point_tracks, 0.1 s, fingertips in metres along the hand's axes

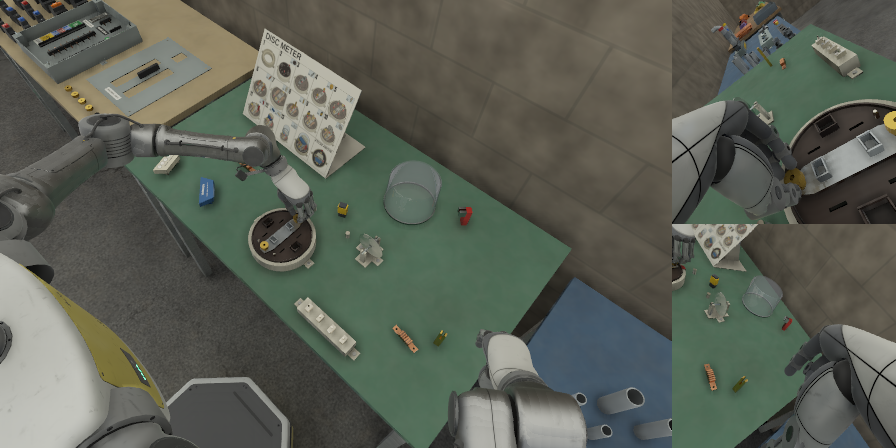R 247 251 710, -1 54 84, 23 -82 52, 54, tips 11 2 134, 16 99 135, 7 47 80, -11 43 71. L -110 -27 1169, 4 57 82, -78 -49 38, 14, tips 16 -35 134, 25 -66 135, 6 -63 134, -11 -60 131. Base. Camera 1044, 1 -54 -84
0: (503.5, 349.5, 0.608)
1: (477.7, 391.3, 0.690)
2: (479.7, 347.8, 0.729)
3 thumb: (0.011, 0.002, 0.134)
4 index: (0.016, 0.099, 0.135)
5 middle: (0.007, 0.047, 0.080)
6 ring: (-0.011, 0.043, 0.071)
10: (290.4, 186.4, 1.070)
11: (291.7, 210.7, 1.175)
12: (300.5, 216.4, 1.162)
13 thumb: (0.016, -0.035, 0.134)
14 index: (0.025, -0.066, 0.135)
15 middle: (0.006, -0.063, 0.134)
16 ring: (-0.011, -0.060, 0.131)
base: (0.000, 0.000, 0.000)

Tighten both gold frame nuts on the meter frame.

0: (503.5, 349.3, 0.609)
1: (477.8, 391.2, 0.690)
2: (479.8, 347.6, 0.729)
6 ring: (-0.011, 0.043, 0.070)
10: (290.8, 187.1, 1.072)
11: (293.7, 212.4, 1.175)
12: (299.0, 215.8, 1.167)
13 thumb: (0.015, -0.040, 0.133)
14 index: (0.025, -0.061, 0.134)
16 ring: (-0.011, -0.061, 0.131)
